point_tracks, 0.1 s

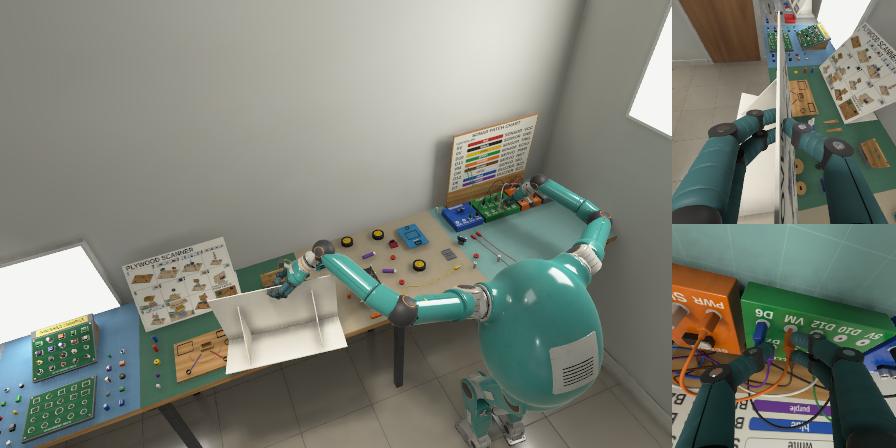R 871 -114 2163, -18 32 93, -81 50 -32, 18, tips 0 -19 146, 12 15 147, -12 16 147. L -209 221 1432, -72 59 36, -16 -65 74, 0, tips 0 5 145, 12 -11 145, -12 -6 145. Base. Camera 2305, -8 -75 -66
0: (522.8, 190.9, 2.051)
1: (511.5, 198.4, 2.169)
2: (506.3, 202.0, 2.157)
3: (0.000, -0.019, 0.146)
4: (0.012, 0.015, 0.147)
5: (-0.012, 0.016, 0.147)
10: (297.2, 270.0, 1.388)
11: (271.9, 287.4, 1.439)
12: (272.2, 292.1, 1.425)
13: (0.000, 0.005, 0.145)
14: (0.012, -0.011, 0.145)
15: (-0.012, -0.006, 0.145)
base: (0.000, 0.000, 0.000)

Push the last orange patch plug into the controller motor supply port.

0: (522.9, 190.7, 2.051)
1: (511.6, 198.1, 2.169)
2: (506.3, 201.9, 2.156)
3: (0.000, -0.021, 0.147)
4: (0.012, 0.015, 0.146)
5: (-0.012, 0.015, 0.147)
10: (297.4, 269.7, 1.388)
11: (272.1, 287.2, 1.439)
12: (272.4, 291.9, 1.424)
13: (0.000, -0.021, 0.128)
14: (0.012, 0.010, 0.134)
15: (-0.012, 0.021, 0.128)
